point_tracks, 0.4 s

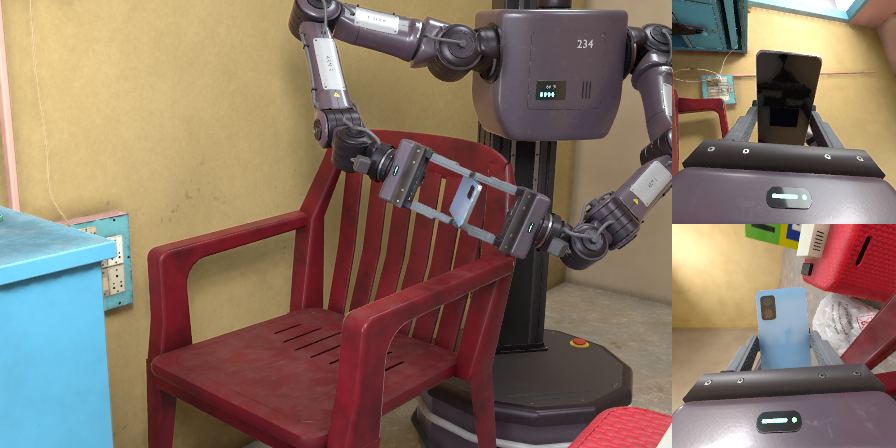R 201 -48 1358, 83 41 -38, -36 91 18, 74. L 227 -38 1361, -93 -37 -4, 37 -91 -19, 75. Camera 1056, 0 -97 -24
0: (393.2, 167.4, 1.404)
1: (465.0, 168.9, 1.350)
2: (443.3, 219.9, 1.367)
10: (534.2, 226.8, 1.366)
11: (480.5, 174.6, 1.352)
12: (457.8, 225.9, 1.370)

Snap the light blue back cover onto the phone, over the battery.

0: (392.3, 166.9, 1.404)
1: (465.7, 164.4, 1.348)
2: (440.8, 223.1, 1.368)
10: (534.5, 227.0, 1.366)
11: (479.7, 177.4, 1.353)
12: (459.3, 223.4, 1.369)
